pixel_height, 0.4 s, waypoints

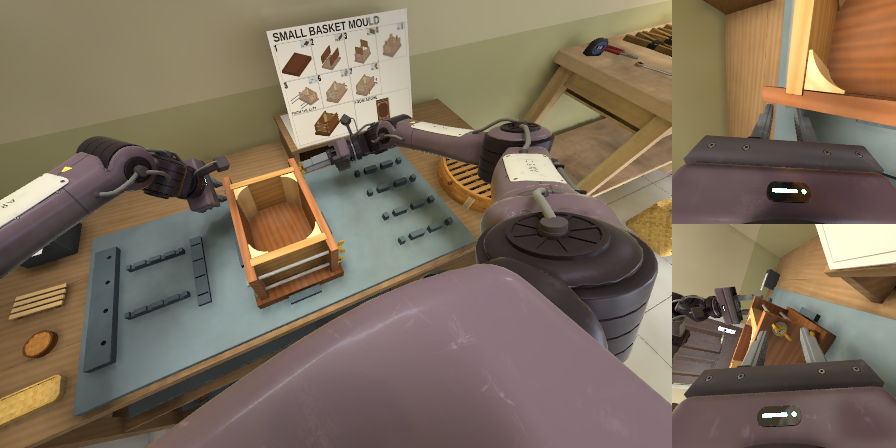R -78 510 540, -94 26 -24, 8 81 58, 46. L -306 506 441, 4 84 55, 35 50 -79, 30. Base. Head -35 56. Camera 639, 0 83 56, 100 0 0

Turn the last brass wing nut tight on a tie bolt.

R329158160500500500500 L187201158 B500500500 E501500
